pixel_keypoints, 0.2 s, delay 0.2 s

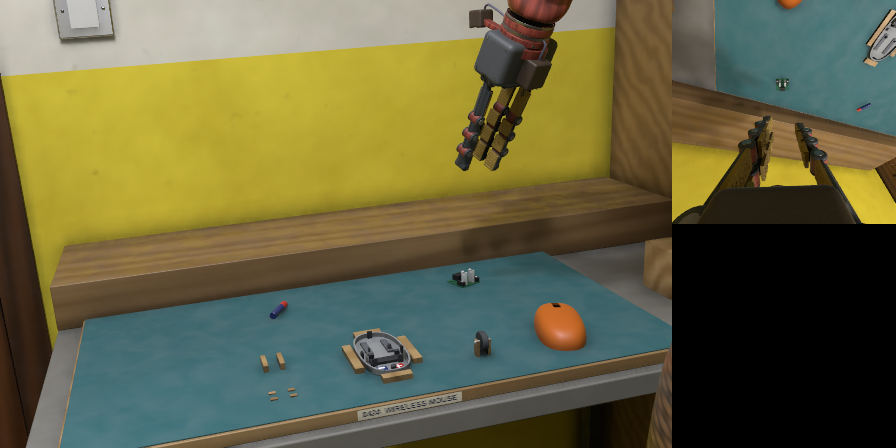R 199 -100 1045, -21 77 60, -81 20 -55, 34. Camera 429, -7 -96 -28

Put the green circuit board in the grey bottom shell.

R656284519646393516618401518
